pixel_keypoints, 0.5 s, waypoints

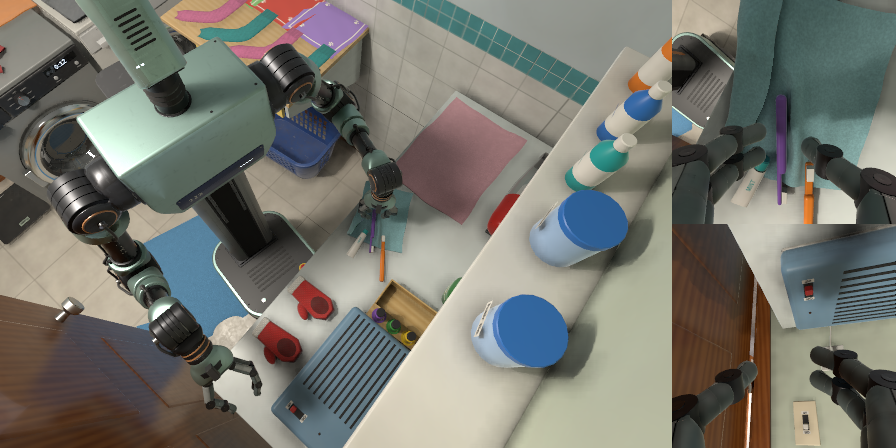R -207 386 857, 49 78 38, 76 -60 24, 45, tips 0 -32 145, 12 31 146, -12 30 146. L 126 -31 1206, 0 37 93, 99 16 -6, 30, tips 0 24 145, 12 -23 146, -12 -23 146. Base. Camera 2033, 0 -37 -93

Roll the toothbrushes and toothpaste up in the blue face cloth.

R374705500394774499420739501t500500500i500500500m500501500 L542462512545488511532485510t500501501i500501501m500501500 B500500500
